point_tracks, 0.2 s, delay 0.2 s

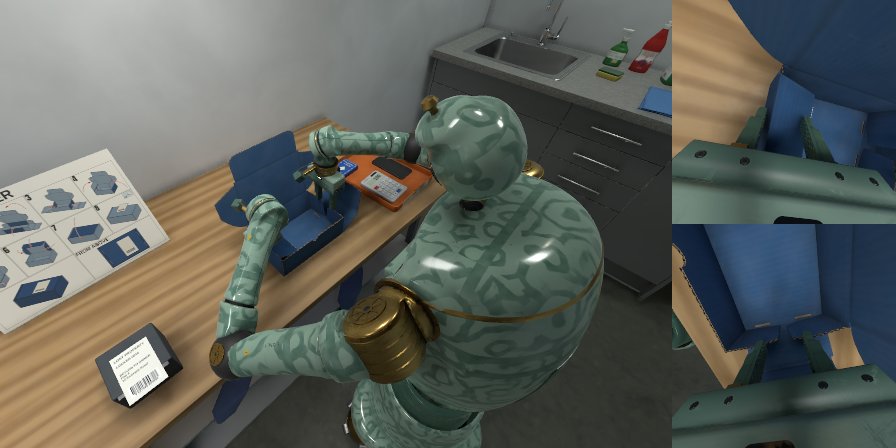R -32 -72 957, -2 66 75, -71 -54 46, 50. L -200 39 877, -23 28 93, 70 -62 36, 48. Base. Camera 1551, 1 -67 -74
0: (324.8, 169.2, 0.868)
1: (332.7, 205.6, 0.941)
2: (317.2, 194.3, 0.973)
10: (265.6, 225.1, 0.765)
11: (274.1, 229.3, 0.889)
12: (255.5, 244.4, 0.865)
base: (0.000, 0.000, 0.000)

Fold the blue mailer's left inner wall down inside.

0: (324.6, 171.7, 0.876)
1: (333.0, 207.7, 0.949)
2: (317.3, 196.4, 0.982)
10: (269.3, 228.9, 0.787)
11: (269.5, 239.7, 0.902)
12: (256.9, 248.1, 0.880)
